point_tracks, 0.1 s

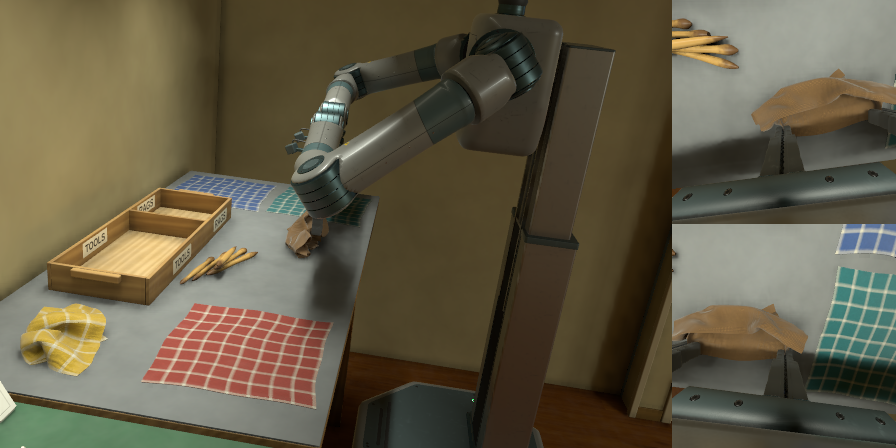R -33 -41 1720, -10 94 34, 14 -32 94, 2. L -48 13 1566, -10 94 34, 14 -32 94, 2. Base. Camera 604, 10 -94 -34
0: (327.1, 166.0, 1.679)
1: (322.2, 209.3, 1.709)
2: (323.5, 206.9, 1.730)
10: (320.5, 182.5, 1.526)
11: (316.7, 226.9, 1.577)
12: (315.3, 229.8, 1.556)
base: (0.000, 0.000, 0.000)

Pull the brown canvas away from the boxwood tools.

0: (324.8, 146.6, 1.662)
1: (320.1, 190.6, 1.693)
2: (321.3, 188.6, 1.712)
10: (314.7, 160.9, 1.509)
11: (311.3, 206.3, 1.561)
12: (309.5, 209.3, 1.538)
